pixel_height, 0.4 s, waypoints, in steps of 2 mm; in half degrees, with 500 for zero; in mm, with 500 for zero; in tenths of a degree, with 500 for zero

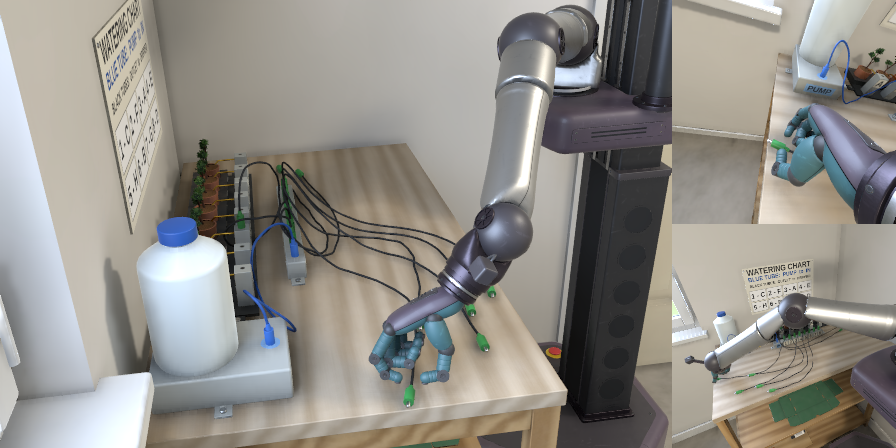R 71 612 745, -6 92 -38, -99 0 15, 12, tips 17 28 106, 17 66 108, 6 44 74, -10 40 66, -21 39 59. Base. Camera 1493, -2 44 90, 100 5 0

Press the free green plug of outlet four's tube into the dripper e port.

R408401428500505501492t500504500i501492500m500500500r500500500l500500500 B500500500
